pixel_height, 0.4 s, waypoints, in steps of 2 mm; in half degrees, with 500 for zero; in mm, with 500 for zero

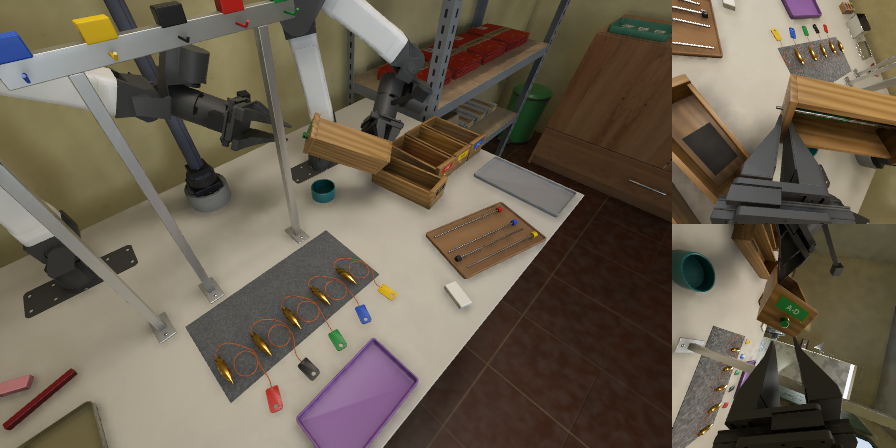R -109 317 538, 94 30 -17, 34 -89 30, 24. L 91 395 565, -25 63 -73, -93 -37 0, 7. Camera 1301, -1 74 67, 100 2 0

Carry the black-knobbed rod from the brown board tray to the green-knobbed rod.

R259122502500500500500 L384157450505505498493
